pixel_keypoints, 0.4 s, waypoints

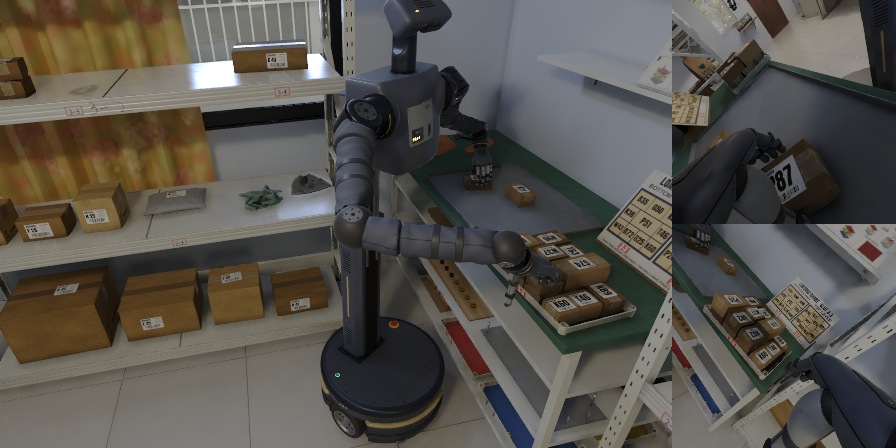R 445 154 1049, 15 80 58, 82 -43 38, 96, tips 15 -12 123, 21 106 124, 4 106 125, -13 107 122, -28 104 102. L 632 -204 2005, 4 85 52, 1 -52 85, 85, tips 15 3 124, 21 -97 125, 4 -97 125, -12 -97 122, -28 -98 106. Base. Camera 940, -4 -85 -52

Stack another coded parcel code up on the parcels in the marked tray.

R692538501670614501702578500t500500500i500500500r500500500l500500500 L642395501636426498641439504t500495500i500505500m500504500r500504500l500503502 B500500500
